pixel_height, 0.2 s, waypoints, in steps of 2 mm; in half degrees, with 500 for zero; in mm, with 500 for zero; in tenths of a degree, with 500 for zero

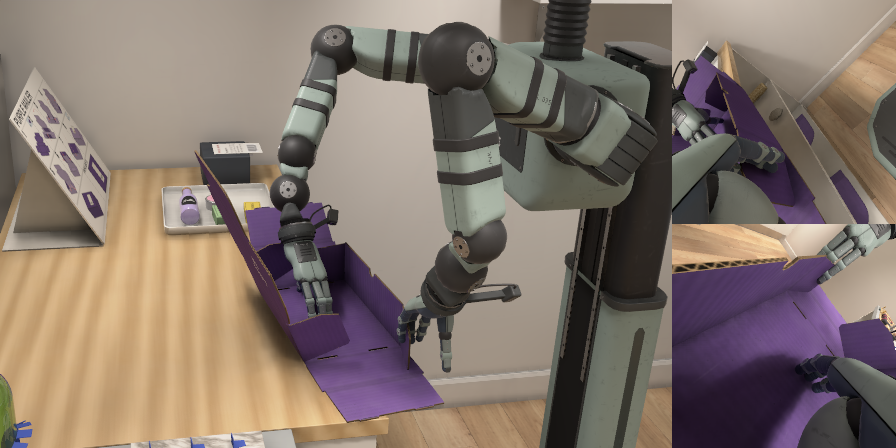R -17 727 1349, -1 100 2, 37 3 -93, 81, tips 12 -20 97, 18 105 94, 4 108 92, -11 105 93. L 167 681 1138, 3 100 -6, 36 -6 -93, 81, tips 12 11 103, 18 -89 104, 4 -89 105, -11 -91 102. Base. Camera 1530, 1 39 92, 100 -3 0

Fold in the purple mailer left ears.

R311310396504500500500t501508504i500492505m499498502r500500500 L403346422502500500500t500500500i500500500m499499500r501499500 B500500500
